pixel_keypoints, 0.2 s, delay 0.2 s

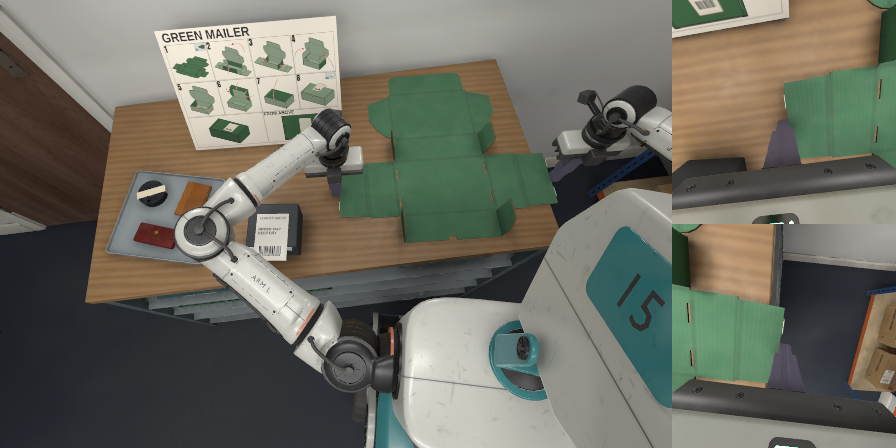R 565 -125 882, 7 36 93, 100 -7 -4, 0. L -1 -86 898, 3 37 93, 100 -7 -1, 0. Base. Camera 819, -5 -36 -93

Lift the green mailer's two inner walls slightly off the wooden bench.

R753380477714422478722421481 L494408477504443478497445481 B500500500
